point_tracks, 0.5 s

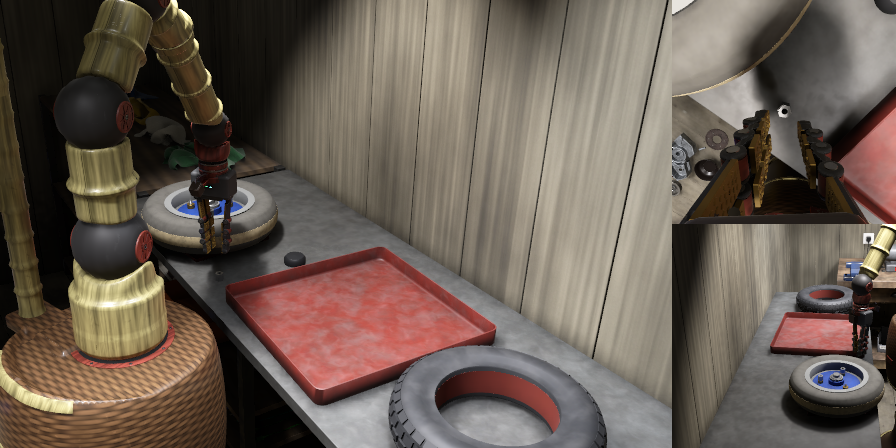R -274 44 1679, -2 91 42, 96 14 -24, 27. Base. Camera 849, 3 -91 -42
0: (213.8, 194.2, 1.628)
1: (206.8, 240.6, 1.685)
2: (225.7, 243.6, 1.673)
base: (0.000, 0.000, 0.000)

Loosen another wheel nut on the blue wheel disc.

0: (211.2, 169.0, 1.643)
1: (207.8, 214.2, 1.709)
2: (219.9, 220.5, 1.679)
